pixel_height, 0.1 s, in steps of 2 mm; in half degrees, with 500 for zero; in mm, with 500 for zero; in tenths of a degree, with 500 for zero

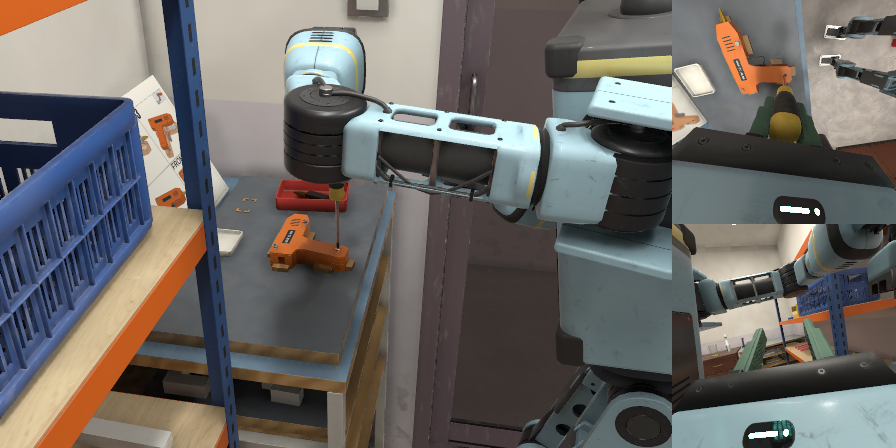R 161 451 977, -47 -42 -78, -86 -1 52, 52. L -4 497 1057, 1 100 -1, 81 -1 -59, 29. Base. Camera 1571, 0 49 87, 100 0 0

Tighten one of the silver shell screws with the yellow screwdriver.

R439166560 L334172536500559500471 B500500500
